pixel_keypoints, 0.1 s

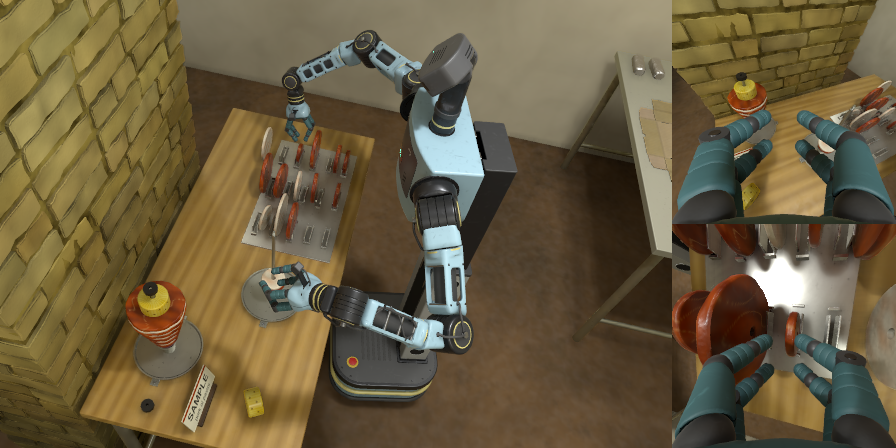R -128 -328 2054, 9 81 58, -98 -2 18, 22, tips 19 -19 131, 19 19 131, -19 19 131, -19 -19 131. L -143 137 1265, -77 -14 62, 56 -62 56, 26, tips 19 21 131, 19 -21 131, -19 -21 131, -19 21 131. Base. Camera 1531, 10 -61 -78

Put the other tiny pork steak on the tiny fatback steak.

R460324502468369502460369501t500500500i500500500m500500500r500500500 L476604500442578499432596502t500500500i500500499m500500500r500500500 B500500500
